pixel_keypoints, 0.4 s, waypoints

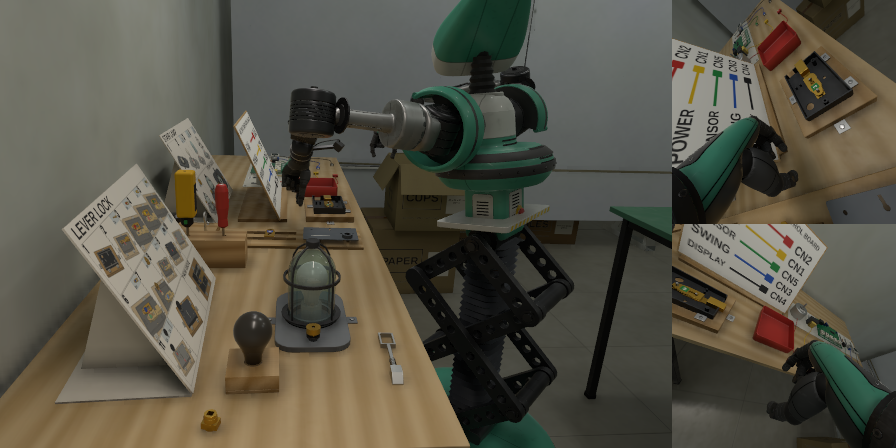R 171 -254 1880, -5 95 32, -98 -10 17, 34, tips 15 13 125, 15 80 126, 6 44 74, -10 40 66, -21 39 59. L -108 -70 1527, -8 98 15, 21 17 -96, 19, tips 15 -23 125, 15 -70 125, 6 -43 74, -10 -41 66, -22 -39 59. Base. Camera 488, 4 -95 -31

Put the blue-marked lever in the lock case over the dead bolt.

R548345500555396499537394500t500500500i501501500m500500500r500500499l500500500 L457409479459473477449470477t500500500i500500500m500500499r500500499l500500500 B500500500
